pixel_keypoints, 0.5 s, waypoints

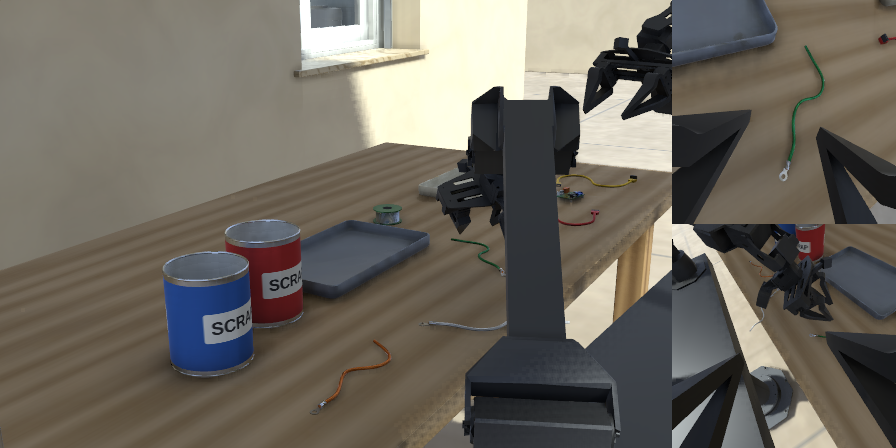R 401 -167 1191, -63 73 -24, -57 -24 79, 66. L 215 2 1228, -4 58 81, 95 -23 21, 53. Camera 1255, -2 -96 -29

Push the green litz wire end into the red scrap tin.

R813247500 L659443510
